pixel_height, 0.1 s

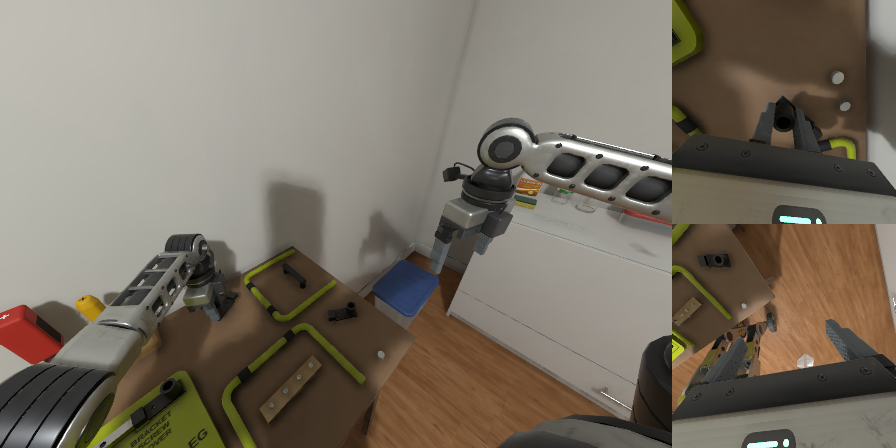R 235 288 323, 0 100 0, 90 0 43, 110. L -313 511 362, 0 100 0, -22 0 98, 25. Base. Head -26 34. Camera 560, 0 55 83, 100 0 0

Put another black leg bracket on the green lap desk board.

R458255272 L210309075500500500475 B500500500
